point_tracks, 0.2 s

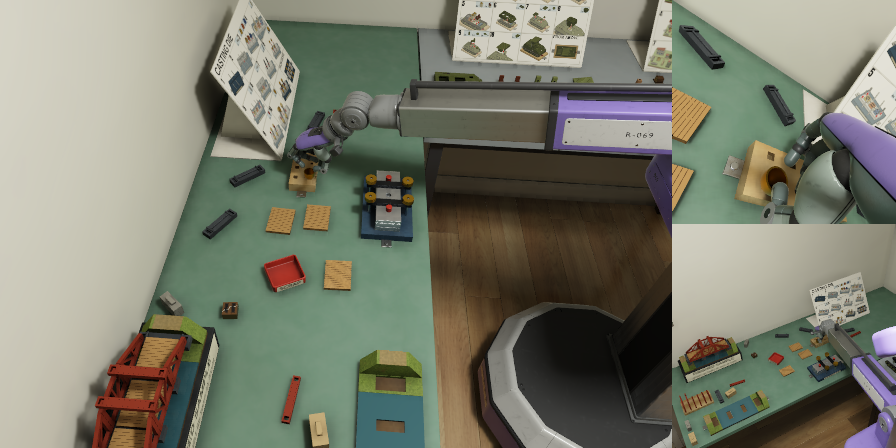R -66 -136 1352, -2 67 74, -93 -28 23, 7, tips 18 30 104, 18 66 105, 6 36 87, -9 31 78, -18 32 70. Base. Camera 975, 2 -66 -75
0: (307.8, 130.5, 1.263)
1: (313.5, 170.1, 1.349)
2: (303.7, 167.3, 1.355)
3: (0.018, 0.030, 0.104)
4: (0.018, 0.066, 0.105)
5: (0.006, 0.036, 0.087)
6: (-0.009, 0.031, 0.078)
7: (-0.018, 0.032, 0.070)
base: (0.000, 0.000, 0.000)

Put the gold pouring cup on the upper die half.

0: (308.3, 135.1, 1.273)
1: (315.4, 174.1, 1.359)
2: (302.9, 170.5, 1.367)
3: (0.017, 0.023, 0.106)
4: (0.017, 0.072, 0.105)
6: (-0.009, 0.031, 0.077)
7: (-0.018, 0.033, 0.070)
